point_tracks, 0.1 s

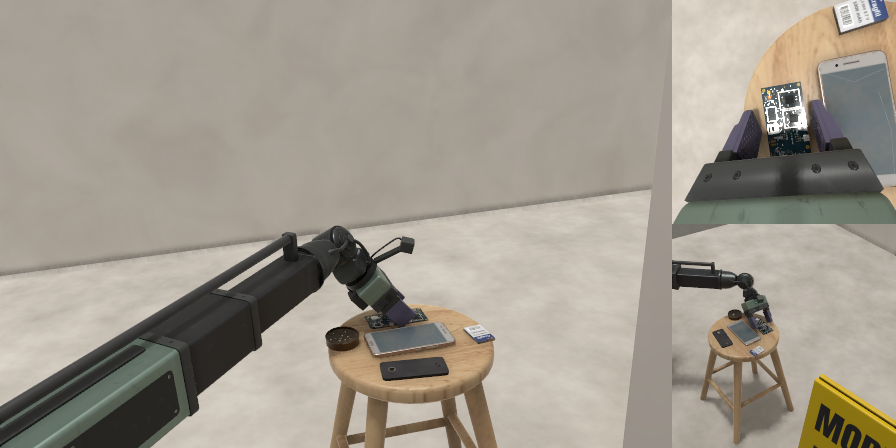R 120 160 1129, 68 64 35, 19 32 -93, 63. Camera 1009, -7 -94 -33
0: (355.8, 268.8, 1.087)
1: (392.1, 297.7, 1.168)
2: (404.5, 317.2, 1.091)

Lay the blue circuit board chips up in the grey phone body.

0: (355.8, 268.8, 1.087)
1: (393.5, 299.9, 1.158)
2: (402.9, 314.7, 1.100)
